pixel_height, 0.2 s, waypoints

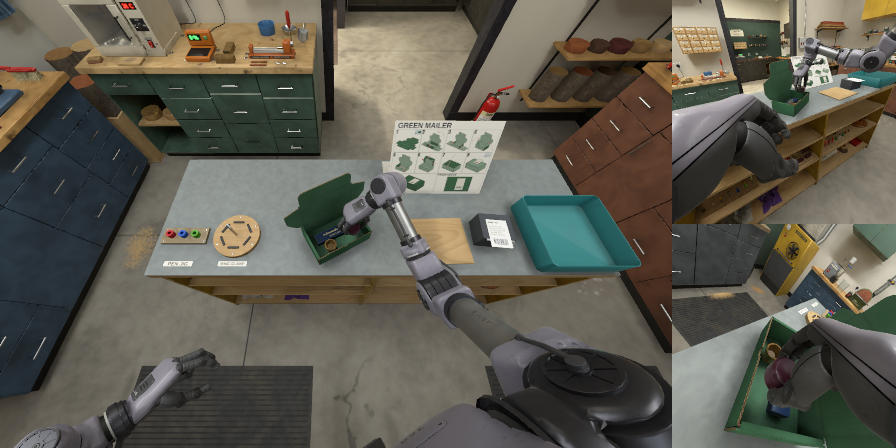R 63 729 361, -5 100 -2, -94 -6 -33, 43, tips 15 16 124, 23 73 126, 5 75 125, -12 43 55, -28 40 51. L -300 634 -73, 60 80 4, -22 21 -95, 32, tips 15 -23 124, 23 -70 125, 5 -70 125, -11 -40 66, -27 -37 59. Base. Camera 838, 0 89 46, 100 0 0

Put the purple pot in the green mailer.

R347229093501499500485t501518496i499492499m500491497r500500500l500500500 L208375204500500500501t500500500i500502500m500501500r500500501l500500499 B500500500
